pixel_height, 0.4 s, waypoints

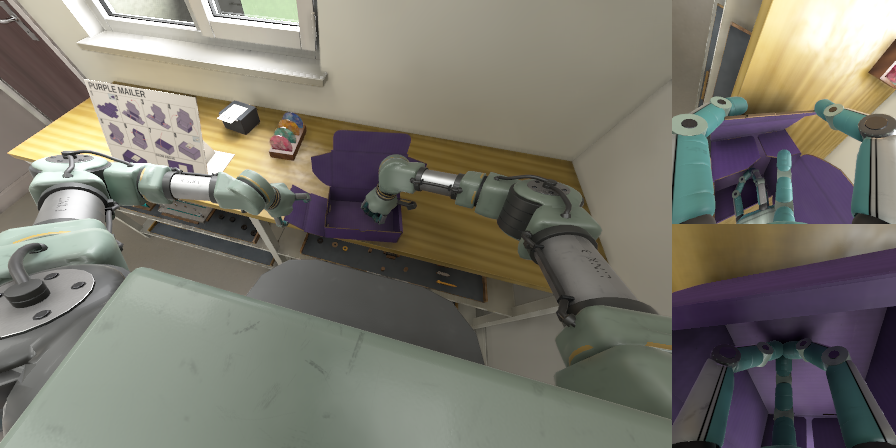R 131 646 422, -7 99 13, -70 5 -71, 0, tips 0 -9 142, 5 3 142, -7 4 143. L -138 570 413, 17 85 50, -69 -26 68, 78, tips 0 45 147, 44 -26 146, -39 -22 146. Base. Head 15 59. Camera 660, 0 86 51, 100 0 0

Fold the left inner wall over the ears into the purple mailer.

R372218000497500501500t500501501i499499500m504497498 L304190144508470495494t500500500i492506500m500500500 B500500500 E499500
